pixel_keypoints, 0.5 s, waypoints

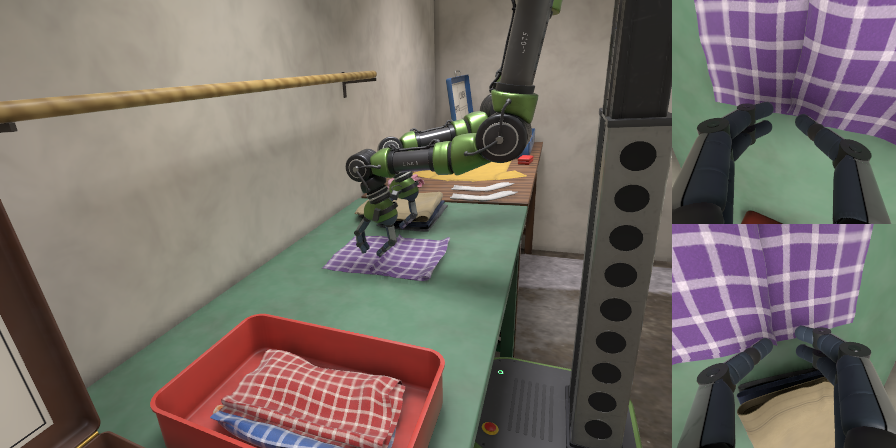R 194 -7 1328, -15 89 43, -89 -31 33, 24, tips 0 -21 145, 12 20 147, -12 20 146. L 102 69 1142, -15 89 43, 90 31 -32, 24, tips 0 21 145, 12 -20 147, -12 -20 147. Base. Camera 521, -10 -94 -33

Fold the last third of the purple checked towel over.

R609451457610509454594502458t500500500i500500500m500500500 L593487450592552450578547449t500500500i500500500m500500500 B500500500
